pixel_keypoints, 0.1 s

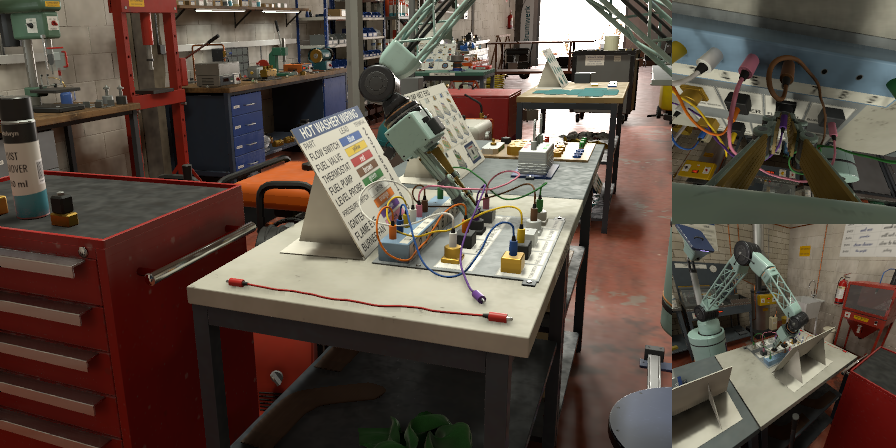R 296 -40 1501, 58 81 -5, 41 -25 88, 13. Base. Camera 1315, -3 -96 -28

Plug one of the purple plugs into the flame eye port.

R599407501627475496633468504 B500500500
